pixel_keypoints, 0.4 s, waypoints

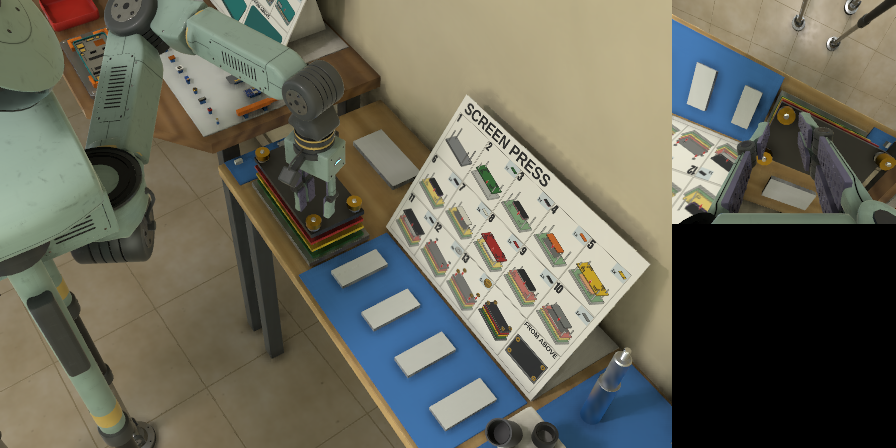R -33 -38 1278, 0 64 77, -84 -42 35, 36. Camera 1099, -1 -64 -77

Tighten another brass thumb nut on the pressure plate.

R490381508507449520477461495
